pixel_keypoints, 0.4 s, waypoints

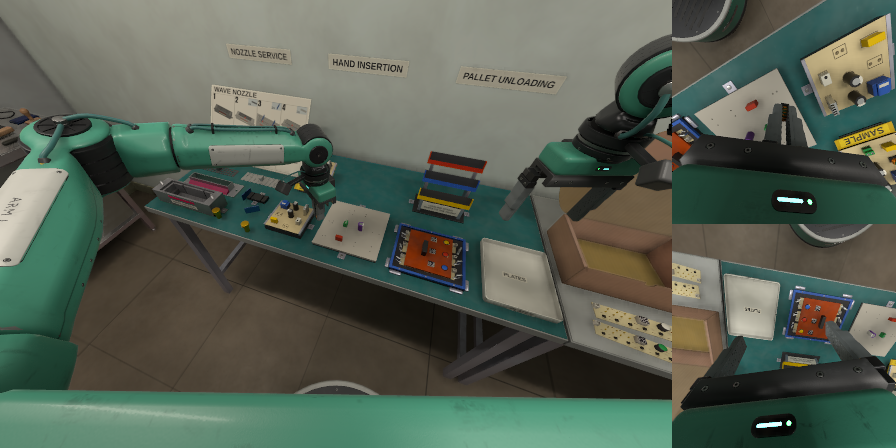R 356 -20 413, 0 67 74, -100 -1 1, 110. L -47 -28 665, 1 67 74, -53 -62 57, 7. Camera 564, 0 -67 -74

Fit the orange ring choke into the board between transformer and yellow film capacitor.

R760388500741482500666481500 L449418542455466535456473540
